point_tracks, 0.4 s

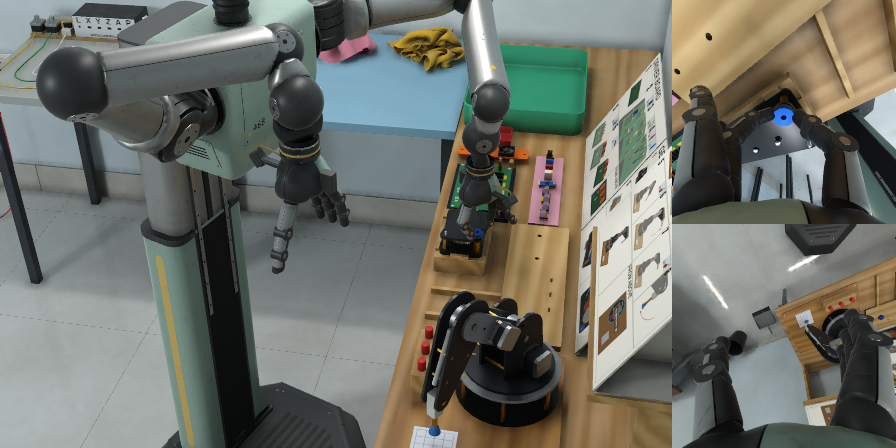R -46 20 1534, 4 82 57, 54 -50 68, 126, tips 0 -75 145, 23 74 147, 0 74 147, -23 74 147. L 305 14 2148, 5 81 58, -79 39 -48, 18, tips 0 18 145, 23 -86 142, 0 -17 146, -23 -79 145. Camera 1353, -4 -82 -57
0: (300.6, 169.7, 1.465)
1: (278.0, 261.2, 1.484)
2: (330.9, 212.9, 1.583)
3: (0.000, -0.075, 0.145)
4: (0.023, 0.074, 0.147)
5: (0.000, 0.074, 0.147)
6: (-0.023, 0.074, 0.147)
10: (478.5, 183.1, 2.079)
11: (470.4, 233.2, 2.139)
12: (483.1, 226.2, 2.157)
13: (0.000, 0.018, 0.145)
14: (0.023, -0.086, 0.142)
15: (0.000, -0.017, 0.146)
16: (-0.023, -0.079, 0.145)

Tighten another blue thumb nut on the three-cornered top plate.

0: (300.4, 169.8, 1.465)
1: (277.8, 261.3, 1.484)
2: (330.8, 213.0, 1.583)
10: (478.0, 183.2, 2.078)
11: (470.1, 233.5, 2.138)
12: (482.6, 226.3, 2.157)
13: (0.000, 0.020, 0.145)
15: (0.000, -0.018, 0.147)
16: (-0.023, -0.080, 0.145)
